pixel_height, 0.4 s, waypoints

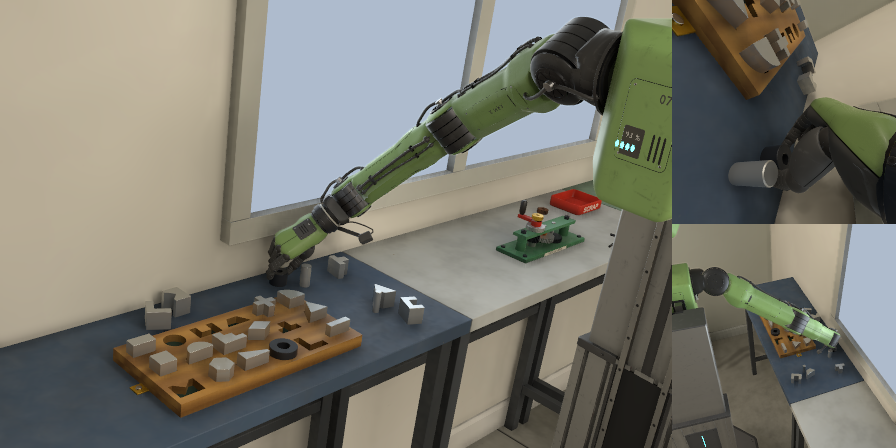R -30 760 1608, -33 88 34, -72 -1 -69, 19, tips 15 23 124, 15 70 125, 6 44 65, -10 41 57. Camera 786, 4 37 93, 99 -12 0

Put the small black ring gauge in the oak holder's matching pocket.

R280255063496489493485t501518496i503481495m500501498r500501499
